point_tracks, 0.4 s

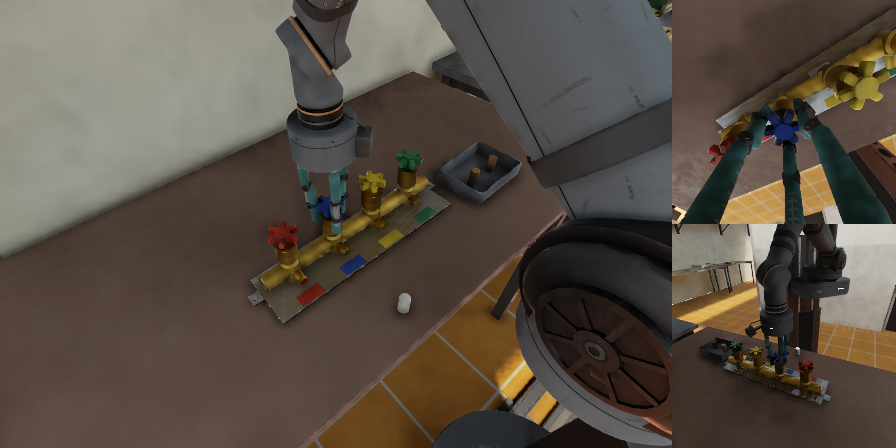R -9 -16 633, 6 67 74, 65 -59 49, 42. Base. Camera 552, -6 -67 -74
0: (324.8, 161.4, 0.545)
1: (318.5, 224.5, 0.618)
2: (340.8, 204.7, 0.648)
base: (0.000, 0.000, 0.000)

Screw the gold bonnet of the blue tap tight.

0: (324.7, 161.3, 0.544)
1: (315.1, 227.3, 0.614)
2: (343.8, 201.9, 0.653)
